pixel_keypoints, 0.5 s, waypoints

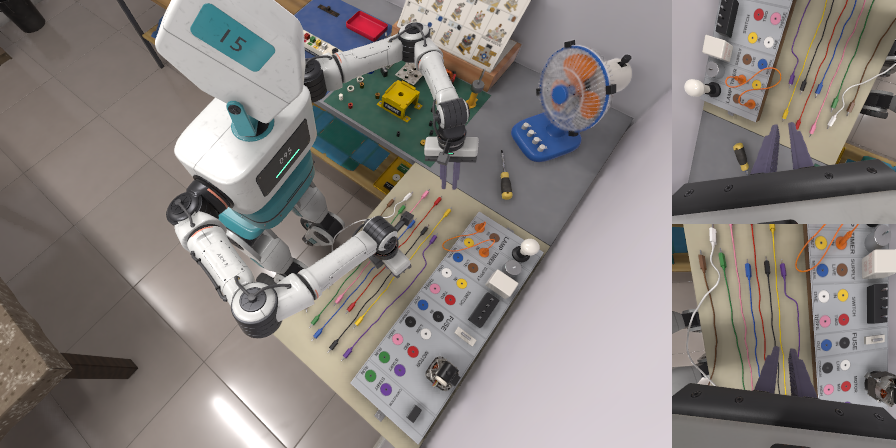R 160 124 1011, 25 40 88, 58 67 -47, 18. L 331 -117 1046, 23 54 81, -94 -8 32, 18. Base. Camera 1096, -6 -40 -91

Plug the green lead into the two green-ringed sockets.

R500581514487611491497623495 L564453556565458565575465565
